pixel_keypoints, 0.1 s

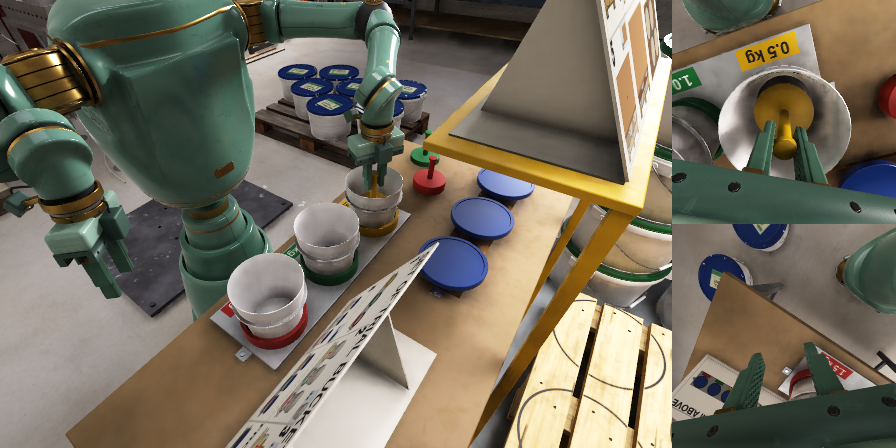R -333 81 542, 5 81 58, -15 -57 81, 46. L 87 -96 814, 4 72 69, 92 -29 26, 21. Base. Camera 1432, -4 -73 -68

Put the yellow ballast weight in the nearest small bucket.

R246480500 L539365499541433496533436502 B500500500
